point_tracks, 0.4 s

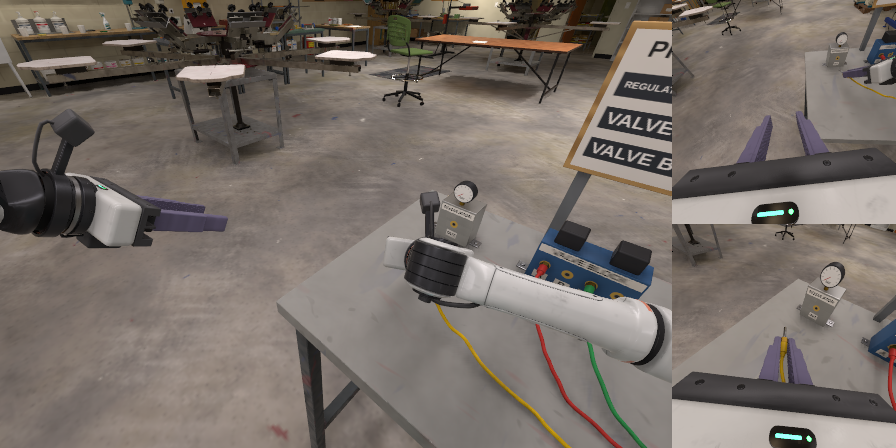R 171 54 622, 20 1 98, 97 15 -20, 13. L -205 -10 485, 46 6 89, 83 34 -45, 45. Base. Camera 491, 0 -80 -60
0: (423.8, 255.1, 0.504)
1: (410.5, 248.0, 0.625)
2: (426.9, 250.8, 0.619)
10: (125.0, 209.2, 0.379)
11: (219.2, 223.3, 0.470)
12: (193.2, 210.0, 0.500)
base: (0.000, 0.000, 0.000)

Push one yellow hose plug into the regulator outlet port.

0: (414.9, 242.3, 0.534)
1: (420.7, 241.0, 0.647)
2: (430.0, 244.2, 0.639)
